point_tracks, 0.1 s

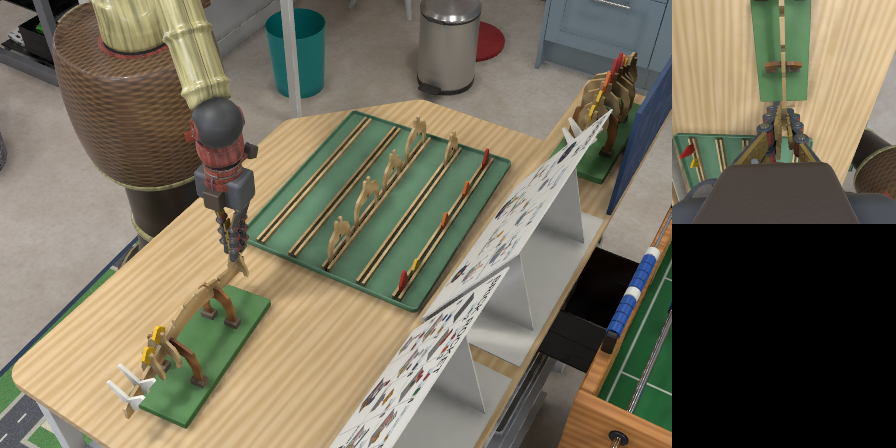R -189 40 1411, 0 72 69, -91 -29 30, 5. Base. Camera 1171, -3 -71 -71
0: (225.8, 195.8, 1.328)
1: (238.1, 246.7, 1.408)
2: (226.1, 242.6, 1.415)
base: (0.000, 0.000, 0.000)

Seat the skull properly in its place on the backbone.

0: (227.0, 193.9, 1.331)
1: (237.9, 244.4, 1.411)
2: (228.4, 241.2, 1.417)
